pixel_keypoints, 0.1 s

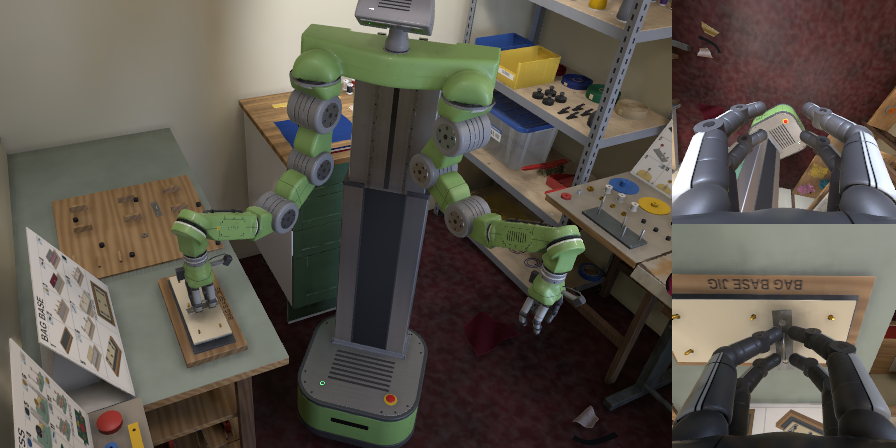R -354 208 1571, -4 79 61, 46 55 -69, 5, tips 18 -9 145, 18 12 146, -18 13 147, -18 -11 148. L 513 245 1519, -4 80 60, -72 39 -58, 40, tips 18 28 147, 18 -28 146, -18 -28 146, -18 28 146. Base. Camera 2031, 4 -80 -60

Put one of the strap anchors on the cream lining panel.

R364576485369624483371630486t500500500i500495498m500493497r500510496 L710590500691651499705632501i500500500m500500500r500500500 B500500500
